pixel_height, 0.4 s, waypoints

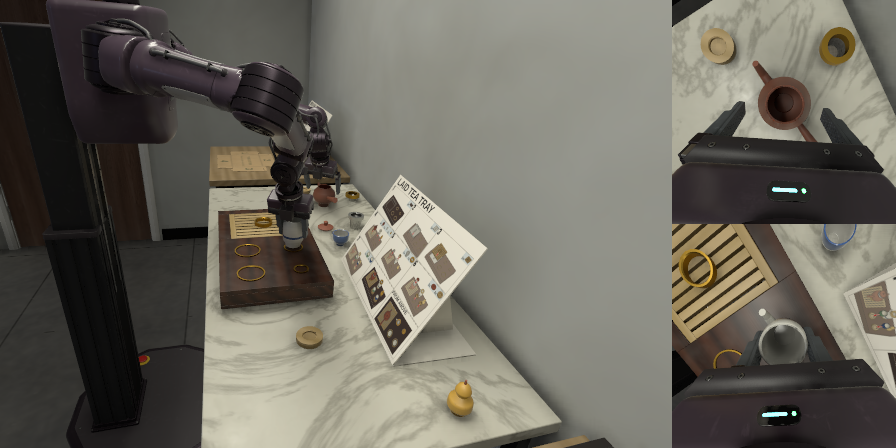R -84 487 972, 6 95 30, 98 0 -21, 55. L -14 519 1415, 12 93 35, 94 0 -34, 110. Base. Camera 596, 3 43 90, 100 -7 0

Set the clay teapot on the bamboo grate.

R293233098500500500490 L323195038500500499460 B500500500
